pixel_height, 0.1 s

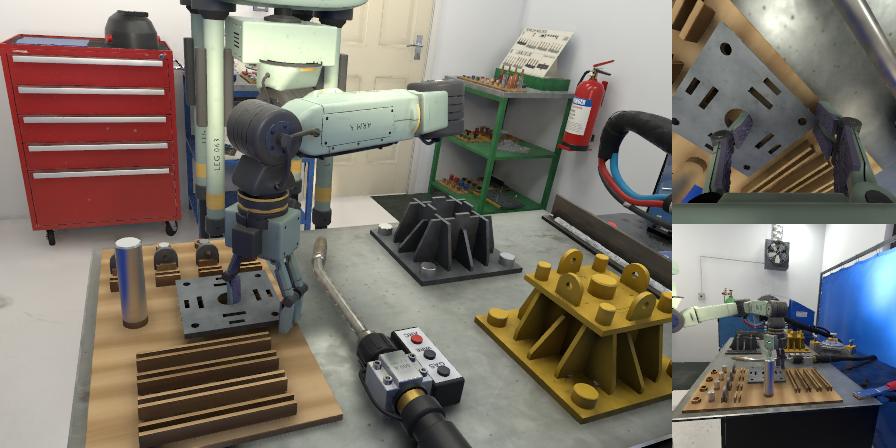R -73 393 585, 0 100 0, 91 -1 -41, 77. Base. Camera 432, 3 40 91, 100 -8 0

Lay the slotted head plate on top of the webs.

R262291063500500500491 B500500500
